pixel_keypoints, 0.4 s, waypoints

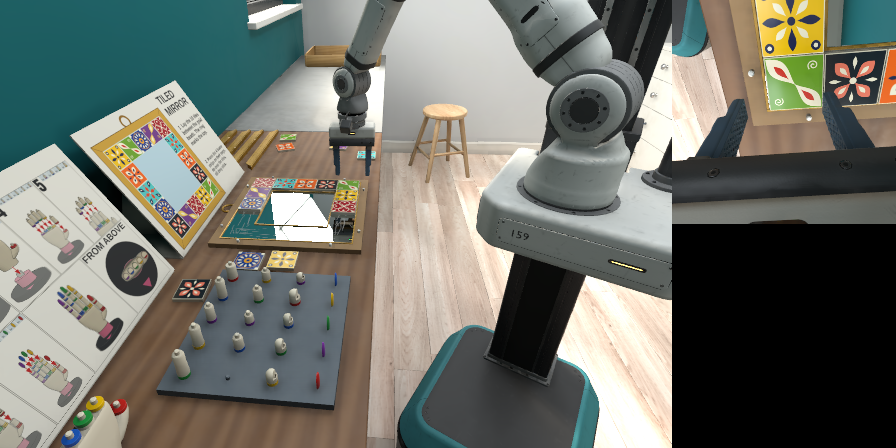R 43 -140 1059, 3 85 52, -99 -3 11, 66. Base. Camera 502, -3 -85 -53

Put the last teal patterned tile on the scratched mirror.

R526323630540384624511383622 B500500500
